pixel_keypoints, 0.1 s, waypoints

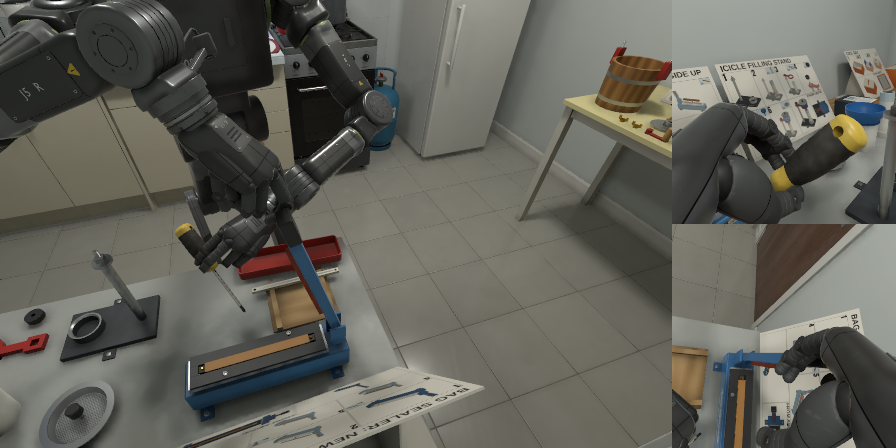R -119 -20 463, -16 71 69, 97 24 -2, 51, tips 15 13 124, 23 80 125, 11 77 126, -10 40 66, -22 40 60. L -241 68 638, -70 66 28, 15 -24 96, 20, tips 15 -29 124, 24 -65 125, 6 -64 125, -10 -42 56, -22 -41 51. Base. Camera 659, -1 -74 -68

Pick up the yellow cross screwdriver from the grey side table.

R407384457405465523430518448t500500501i500501500m495503500r500500498l500500500 L434486493385552424382557441t501484496i499509497m500508496r500500500l500500500 B500500500
